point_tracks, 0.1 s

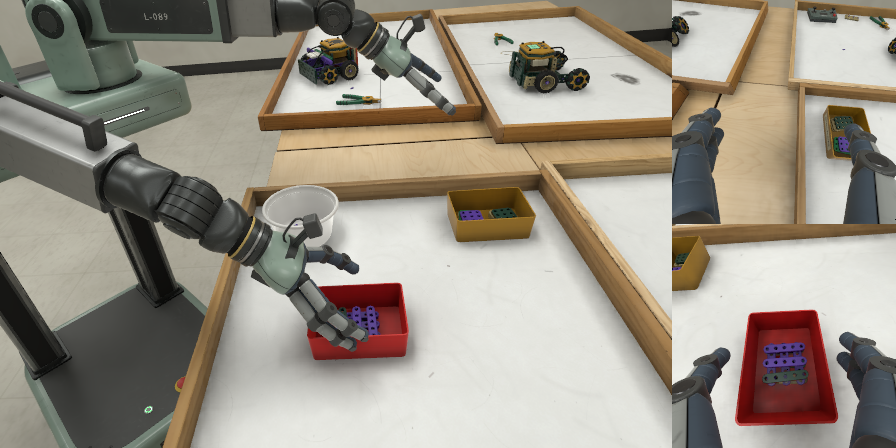R 21 103 637, 79 50 35, -1 58 -81, 117, tips 0 -67 145, 12 66 147, -12 66 147. L 197 -249 884, 81 47 36, 3 58 -82, 126, tips 0 75 145, 12 -74 146, -12 -74 147. Camera 524, -8 -81 -58
0: (277.1, 256.5, 0.595)
1: (349.2, 265.3, 0.693)
2: (350.8, 336.9, 0.582)
3: (0.000, -0.067, 0.145)
4: (0.012, 0.066, 0.147)
5: (-0.012, 0.066, 0.147)
10: (390.1, 54.5, 0.840)
11: (446.8, 106.6, 0.825)
12: (430.3, 79.8, 0.944)
13: (0.000, 0.075, 0.145)
14: (0.012, -0.074, 0.146)
15: (-0.012, -0.074, 0.147)

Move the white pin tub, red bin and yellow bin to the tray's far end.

0: (291.7, 270.8, 0.610)
1: (360.4, 278.8, 0.705)
2: (363.9, 347.6, 0.599)
3: (0.000, -0.064, 0.145)
4: (0.012, 0.062, 0.147)
5: (-0.012, 0.061, 0.147)
10: (390.0, 54.5, 0.840)
11: (446.7, 106.5, 0.825)
12: (430.3, 79.7, 0.944)
14: (0.012, -0.074, 0.147)
